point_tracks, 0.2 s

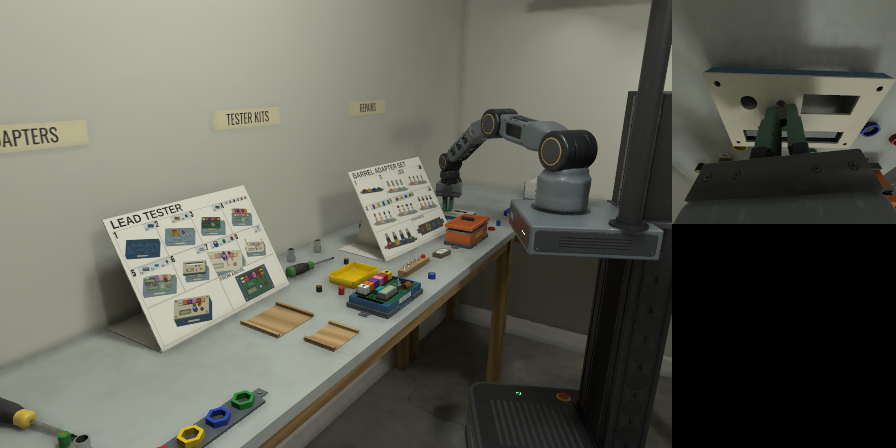R 454 -66 2018, 1 96 28, 92 10 -38, 11. Base. Camera 540, -1 -96 -28
0: (448.5, 177.6, 1.985)
1: (443.1, 206.4, 2.024)
2: (450.7, 207.1, 2.013)
base: (0.000, 0.000, 0.000)

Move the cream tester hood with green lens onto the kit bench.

0: (448.5, 179.2, 1.986)
1: (444.4, 208.1, 2.023)
2: (449.3, 208.5, 2.015)
